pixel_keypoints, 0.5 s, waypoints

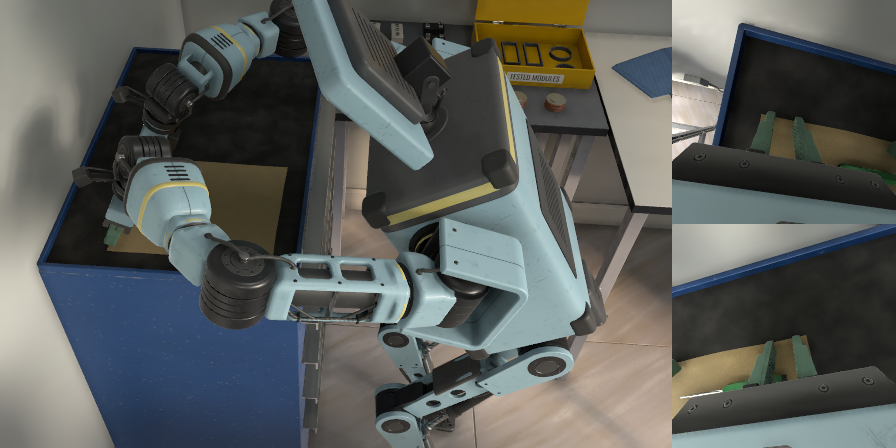R -387 -120 1442, -45 59 68, 8 -73 68, 24. L -404 15 1317, -45 59 67, 6 -73 68, 26. Base. Camera 1961, 3 -68 -73

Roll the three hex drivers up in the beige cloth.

R322351501303421503308403500 L295450503282501501276522506 B500500500
